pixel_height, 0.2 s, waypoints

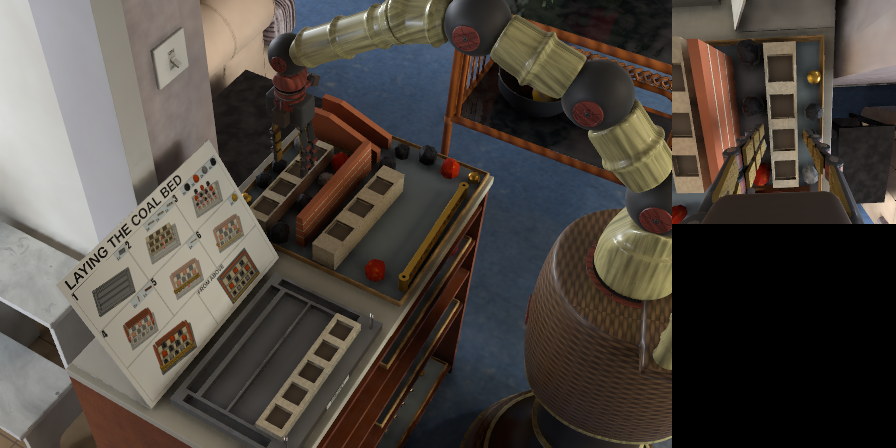R -83 1273 1371, 0 100 1, -86 -1 51, 63. Base. Camera 1369, 1 73 68, 100 -1 0

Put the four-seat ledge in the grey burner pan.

R292172054501499499500 B501500500
